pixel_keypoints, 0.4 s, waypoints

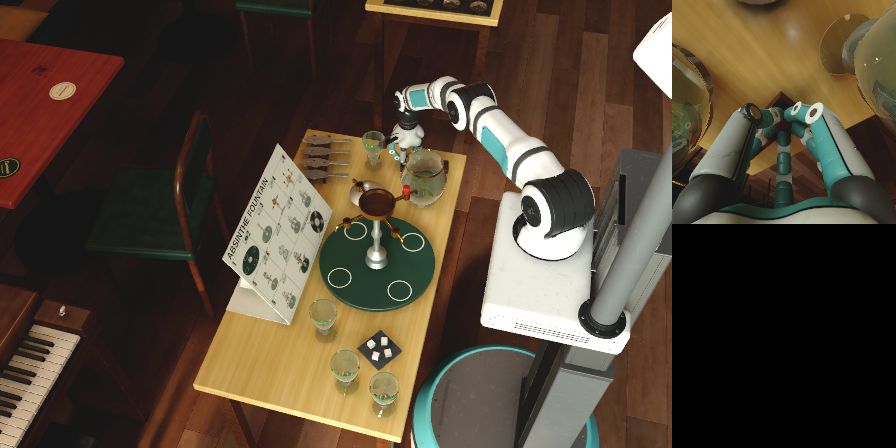R 228 -214 2163, 5 62 78, 32 -75 58, 13, tips 0 -13 147, 13 -4 146, 8 12 146, -9 12 146, -14 -4 146. Base. Camera 1609, -5 -62 -78

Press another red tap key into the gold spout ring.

R569331464567378467569371464t500517490i480506486m487481485r513481486l521507486 B500500500
